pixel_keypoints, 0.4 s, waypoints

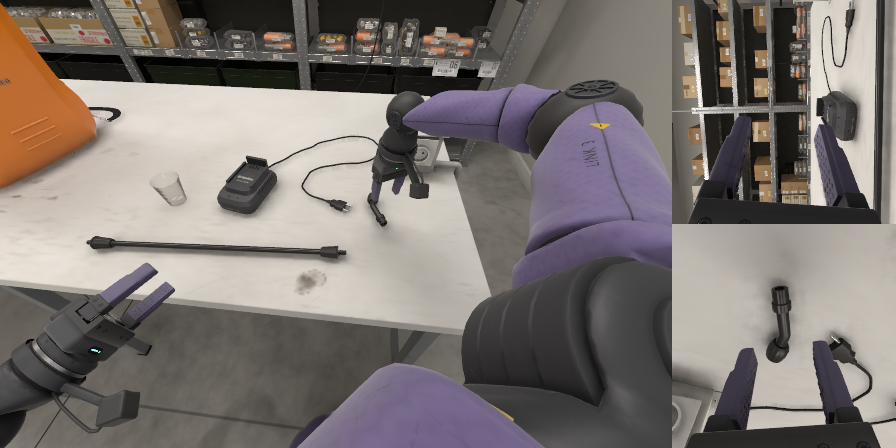R 108 -70 557, -3 61 79, -91 31 -27, 42. L -236 78 335, 56 -62 55, -13 59 80, 48. Camera 475, 0 -66 -75

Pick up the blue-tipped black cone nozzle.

R558402563558459553534469557 L210717497329602498306571498
